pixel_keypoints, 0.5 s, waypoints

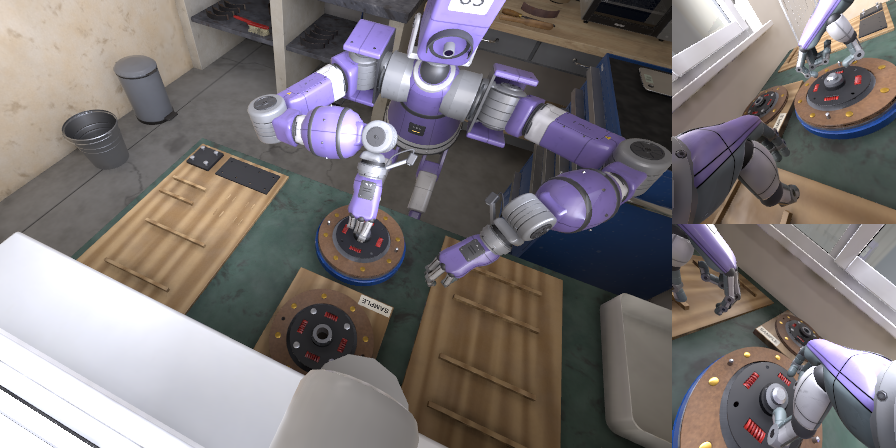R 68 10 807, -8 59 80, -25 77 -59, 31, tips 16 15 108, 16 79 108, 6 43 74, -10 40 66. L 246 117 754, -7 59 80, 93 -25 27, 43, tips 14 -18 124, 23 -75 126, 6 -76 126, -10 -40 66. Base. Camera 730, 7 -59 -80

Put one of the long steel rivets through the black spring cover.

R533448488527487486522507493t501508498i501492499m500500500r500500500 L625533500617567502593581499t500500500i500499500r500500499 B500500500
